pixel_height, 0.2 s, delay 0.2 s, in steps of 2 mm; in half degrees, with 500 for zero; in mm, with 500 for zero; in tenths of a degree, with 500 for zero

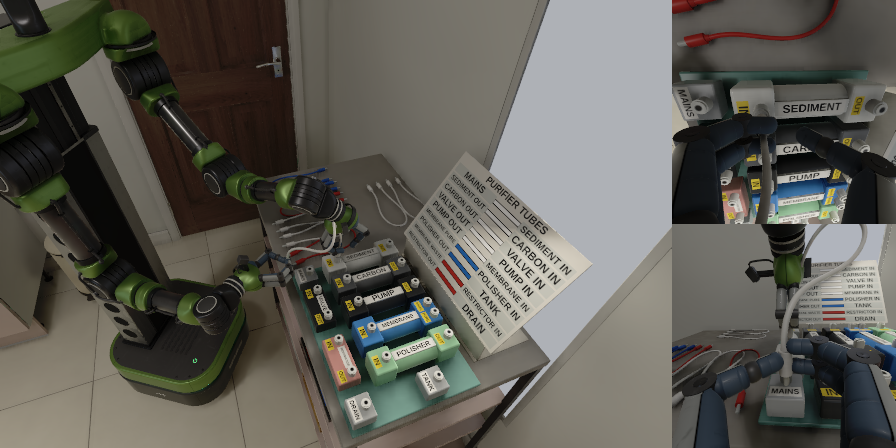R -116 783 664, 91 -9 41, 41 -7 -91, 4, tips 0 -9 125, 12 11 131, -12 13 132. L 34 792 714, 13 99 2, 95 -13 27, 18, tips 0 20 130, 12 -15 126, -12 -14 126. Base. Camera 1757, 1 70 72, 100 -1 0

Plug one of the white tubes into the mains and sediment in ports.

R290260486500500500496t500513492i500485491m500484490 L345253470502500500511t500501501i500489511m500489511 B500500500
